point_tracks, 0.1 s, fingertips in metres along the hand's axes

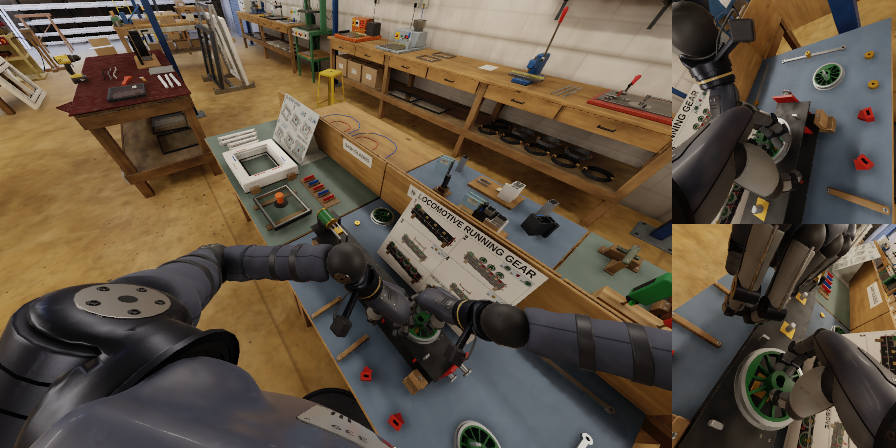R 223 247 587, 0 67 74, -57 -61 55, 20, tips 14 28 124, 24 63 125, 6 64 125, -10 43 56, -22 42 51. L 114 234 520, 0 67 74, -96 -21 19, 37, tips 15 -21 124, 24 -73 125, 7 -73 125, -10 -40 66, -21 -39 59. Base. Camera 771, 0 -67 -74
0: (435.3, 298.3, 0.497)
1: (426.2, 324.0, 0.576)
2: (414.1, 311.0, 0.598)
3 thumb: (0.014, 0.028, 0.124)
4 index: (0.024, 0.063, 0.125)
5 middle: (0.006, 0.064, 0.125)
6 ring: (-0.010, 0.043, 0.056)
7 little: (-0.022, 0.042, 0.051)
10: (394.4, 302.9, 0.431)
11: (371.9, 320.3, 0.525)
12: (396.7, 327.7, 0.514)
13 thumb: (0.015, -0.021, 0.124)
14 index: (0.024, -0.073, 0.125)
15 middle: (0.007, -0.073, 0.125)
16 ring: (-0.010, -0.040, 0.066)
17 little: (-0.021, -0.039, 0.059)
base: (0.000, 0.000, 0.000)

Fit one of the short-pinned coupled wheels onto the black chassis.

0: (435.1, 297.4, 0.496)
1: (423.8, 320.9, 0.578)
2: (416.2, 312.7, 0.592)
3 thumb: (0.017, 0.060, 0.111)
4 index: (0.021, 0.047, 0.119)
5 middle: (0.005, 0.047, 0.117)
7 little: (-0.021, 0.042, 0.051)
10: (393.9, 302.8, 0.431)
11: (371.5, 320.2, 0.526)
12: (396.4, 327.7, 0.514)
13 thumb: (0.015, -0.020, 0.124)
